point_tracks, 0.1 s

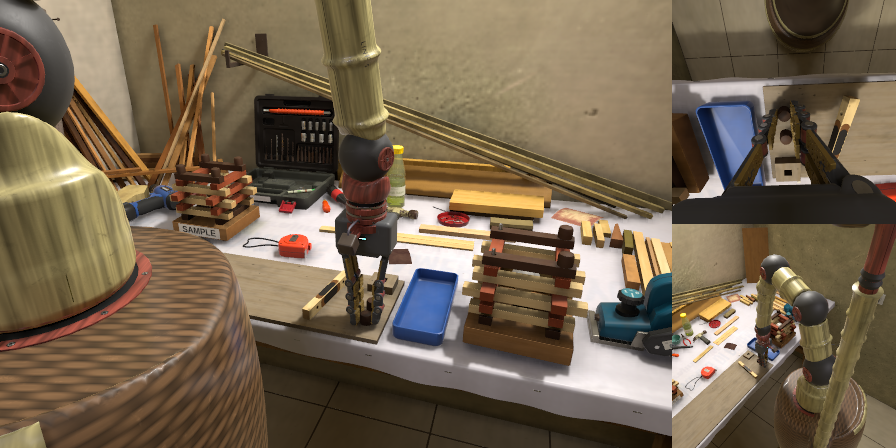R 53 149 830, 3 91 40, -94 -11 32, 20. Base. Camera 503, -3 -92 -40
0: (365.3, 247.2, 0.782)
1: (376.6, 311.3, 0.824)
2: (354.5, 307.3, 0.837)
base: (0.000, 0.000, 0.000)

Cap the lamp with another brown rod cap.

0: (365.3, 244.9, 0.780)
1: (371.1, 308.2, 0.825)
2: (359.9, 306.2, 0.832)
